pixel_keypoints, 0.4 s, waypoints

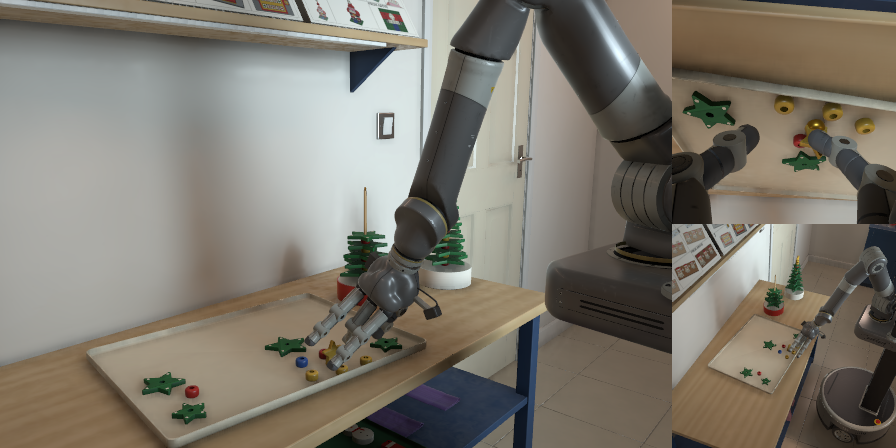R 58 211 1068, -33 81 49, -69 16 -71, 48, tips 0 -37 176, 30 124 157, 0 35 178, -30 125 157. Base. Camera 482, -1 -98 -20

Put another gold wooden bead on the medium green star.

R553603502540666500520680505t500504500i500501500m500495500r500500500 B500500500
